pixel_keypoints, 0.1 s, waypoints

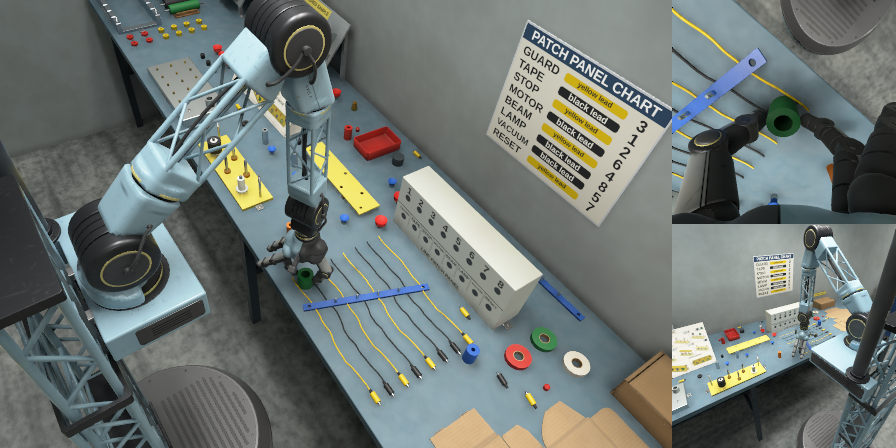R -87 140 1433, -6 65 76, -92 -33 21, 44, tips 0 -35 176, 30 124 157, 0 32 178, -30 124 157. Base. Camera 1228, 6 -65 -76

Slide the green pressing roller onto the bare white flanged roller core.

R469533500476577501461569499t500506500i500500501m500494500r500500500 B500500500
